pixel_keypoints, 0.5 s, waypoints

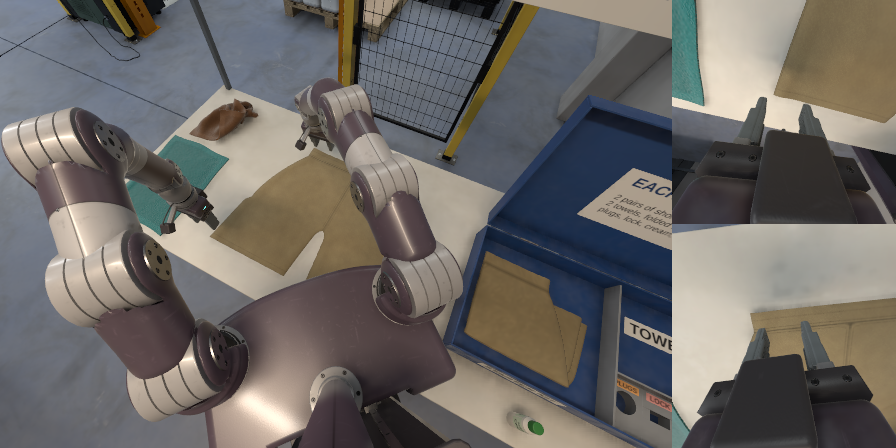R -42 -280 940, 14 22 97, 92 33 -20, 47. L -386 -10 797, -1 43 90, 93 34 -16, 48. Base. Head -20 64. Camera 1612, 0 -44 -90

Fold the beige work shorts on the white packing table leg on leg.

R472364556473385549486393551 L364474568389508559375496560 B500500500 E501500
